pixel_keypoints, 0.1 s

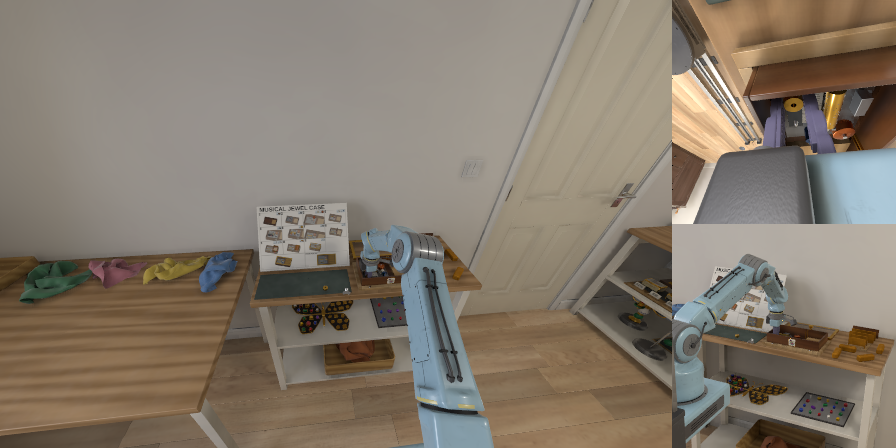R 141 228 965, -1 85 52, -17 -52 84, 19. Base. Camera 1535, 0 -85 -52

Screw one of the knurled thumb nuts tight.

R533545502530579510531575492 B500500500
